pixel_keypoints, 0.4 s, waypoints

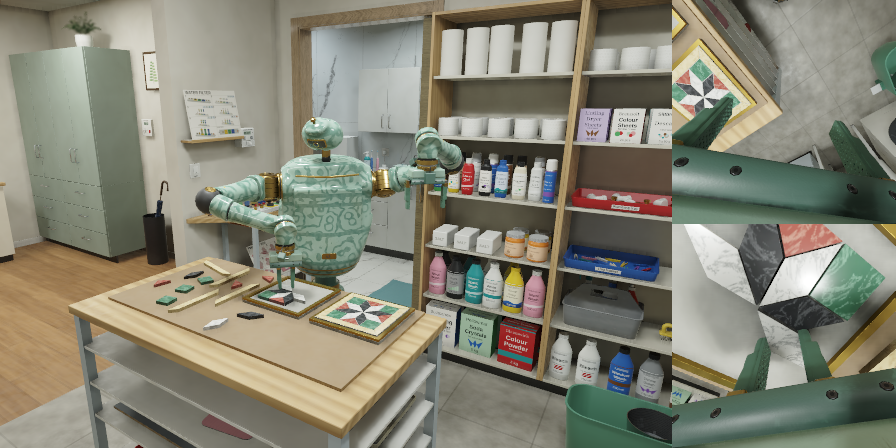R -177 216 1652, 0 97 26, -98 5 -19, 33. L 298 -64 1555, 1 97 26, 99 -4 12, 110. Base. Camera 1555, 0 -97 -26

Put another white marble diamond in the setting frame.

R449541500459588501440590499 L589417500
